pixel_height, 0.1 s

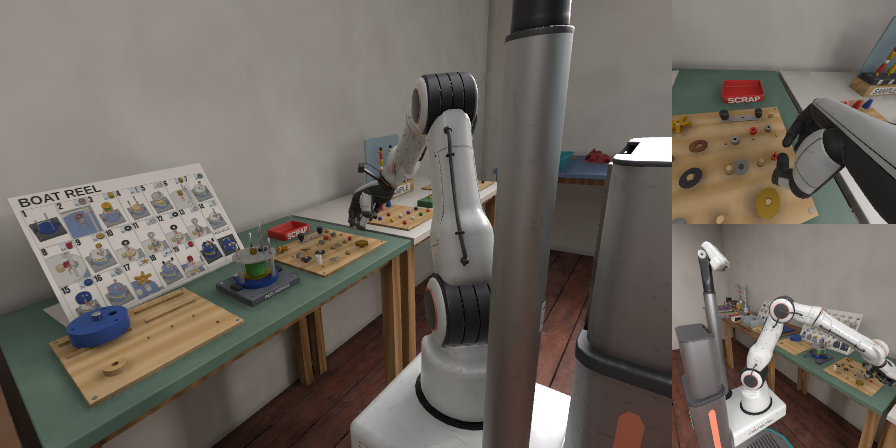R 29 389 1160, -40 91 -10, -25 0 97, 3, tips 24 49 154, 25 85 157, 9 61 105, -14 57 93, -30 56 85. Base. Camera 426, -2 30 95, 100 8 0

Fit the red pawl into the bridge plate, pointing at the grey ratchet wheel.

R354228037499532511500t500500500i500500501m500500500r500500500l501500499 B500500500
